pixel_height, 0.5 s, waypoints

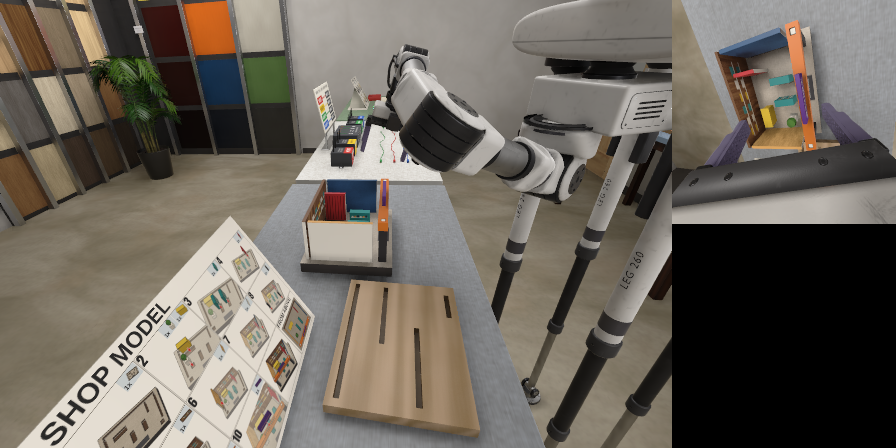R 116 256 842, -24 96 17, 96 26 -12, 100. Base. Camera 549, -2 49 87, 100 5 0

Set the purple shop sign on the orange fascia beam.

done
